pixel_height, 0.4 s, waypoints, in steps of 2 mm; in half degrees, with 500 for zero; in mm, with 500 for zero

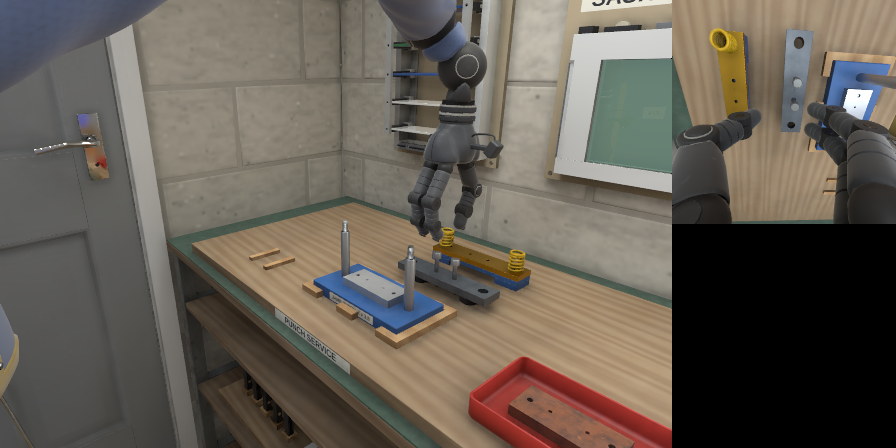R 192 270 755, -4 100 -2, -78 -4 -62, 59, tips 0 -42 177, 15 40 178, -15 40 178. Camera 1170, -1 34 94, 100 2 0

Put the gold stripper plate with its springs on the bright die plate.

R477217448500500498501t500500500i500500500
